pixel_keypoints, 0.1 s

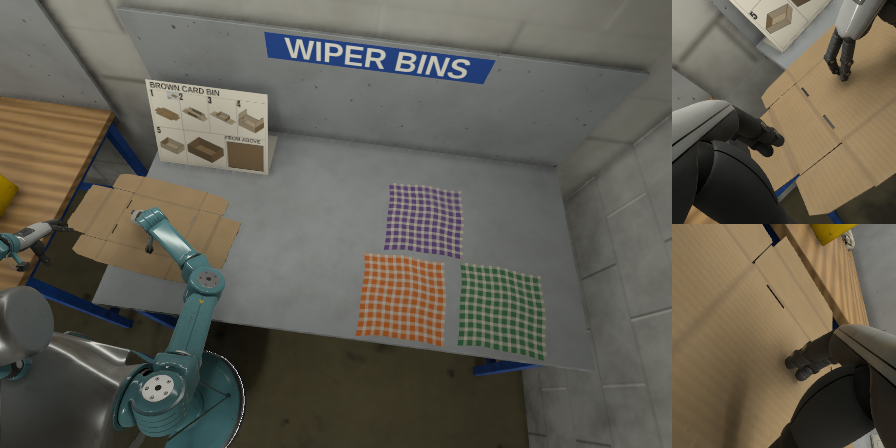R -635 4 1246, 2 19 98, -92 -38 10, 96, tips 14 -19 119, 21 108 123, 3 107 125. L -849 67 1086, -5 44 90, -21 87 -44, 96, tips 15 12 123, 21 -106 124, 4 -106 125. Base. Camera 1978, 5 -44 -90

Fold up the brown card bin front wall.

R299491504333512503304495504t501502501i503499501m502500500 L195506501 B500500500
